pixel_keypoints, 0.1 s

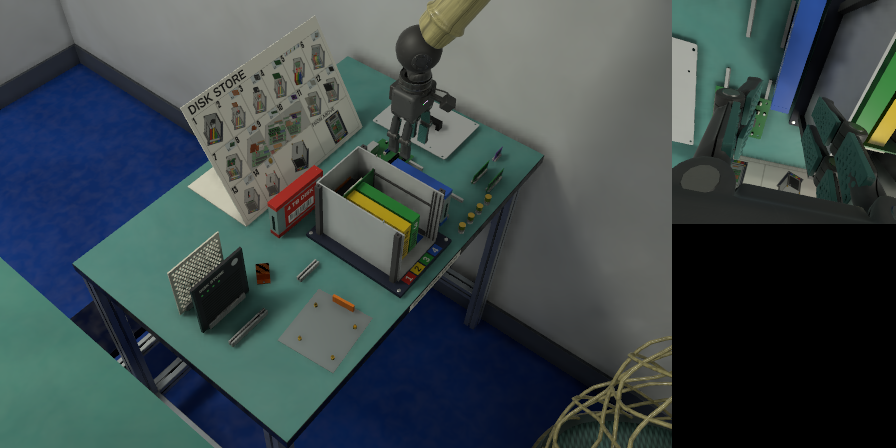R 153 -177 1452, 0 64 77, -65 59 -49, 50. Base. Camera 1187, 0 -64 -77

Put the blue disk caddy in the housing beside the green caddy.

R575327519580379518560404518
